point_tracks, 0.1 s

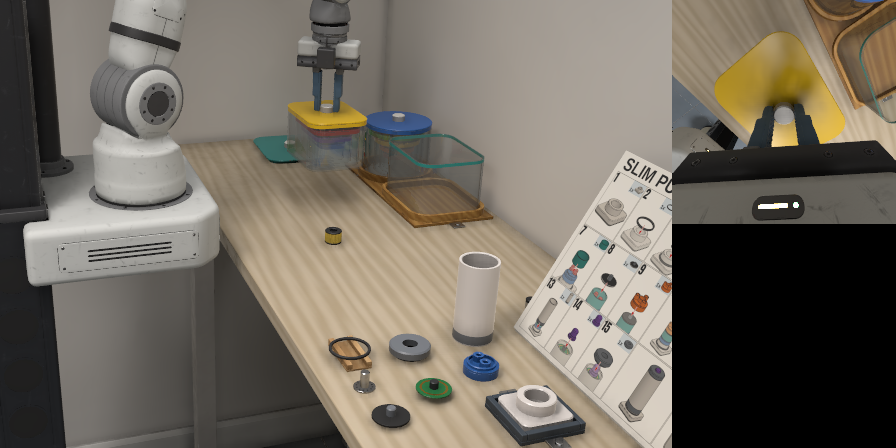R -17 -224 1785, -4 92 38, 99 10 -12, 24. Base. Camera 671, 4 -92 -38
0: (328.6, 39.6, 1.739)
1: (314.4, 102.4, 1.788)
2: (337.8, 104.3, 1.782)
base: (0.000, 0.000, 0.000)

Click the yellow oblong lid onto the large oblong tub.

0: (337.7, 15.5, 1.722)
1: (329.7, 80.1, 1.769)
2: (340.3, 81.0, 1.766)
